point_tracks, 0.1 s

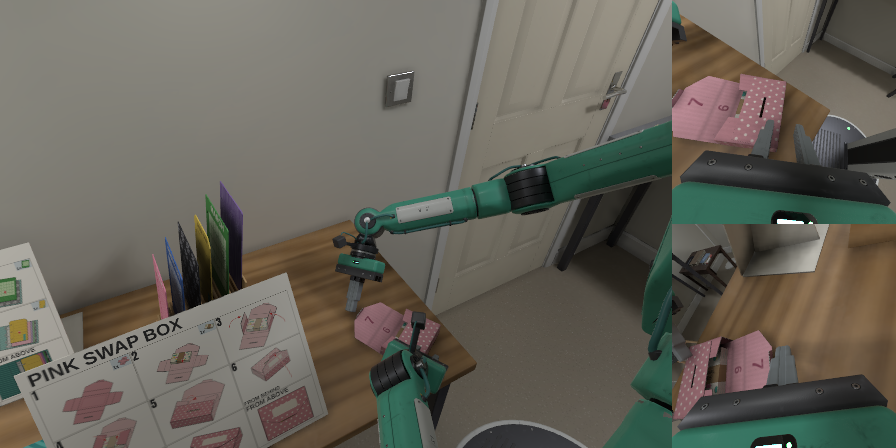R 37 200 962, -23 97 -11, -80 -12 59, 0. L 187 276 830, 42 12 90, 83 35 -43, 30. Base. Camera 781, -1 -78 -62
0: (361.3, 257.2, 0.975)
1: (353.7, 306.5, 0.956)
2: (346.9, 304.5, 0.968)
10: (410.2, 366.4, 0.722)
11: (435.4, 360.6, 0.819)
12: (413.4, 348.8, 0.841)
base: (0.000, 0.000, 0.000)

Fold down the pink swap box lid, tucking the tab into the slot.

0: (363.6, 260.2, 0.977)
1: (356.0, 309.4, 0.959)
2: (349.2, 307.3, 0.970)
10: (409.7, 367.9, 0.726)
11: (435.1, 362.9, 0.823)
12: (413.2, 351.3, 0.845)
